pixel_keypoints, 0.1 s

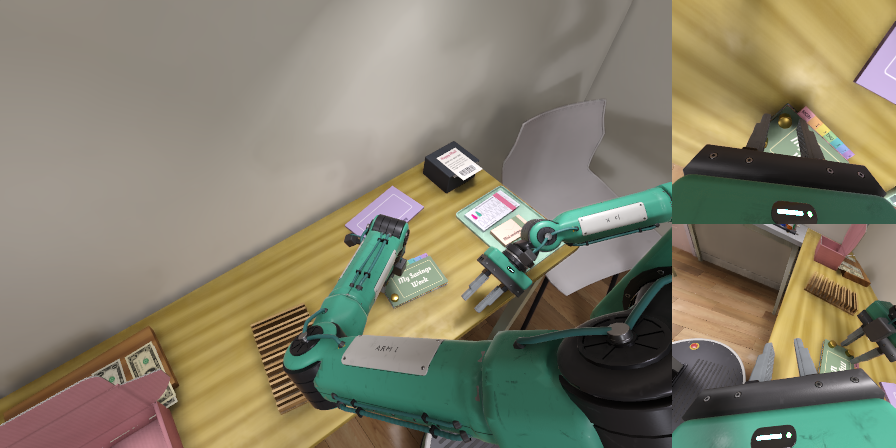R 313 176 957, -67 73 13, -73 -68 2, 30. L 128 145 1080, 7 60 80, 52 -70 49, 40. Base. Camera 983, -6 -60 -80

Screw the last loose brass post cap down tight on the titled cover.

R673557500 L550537483
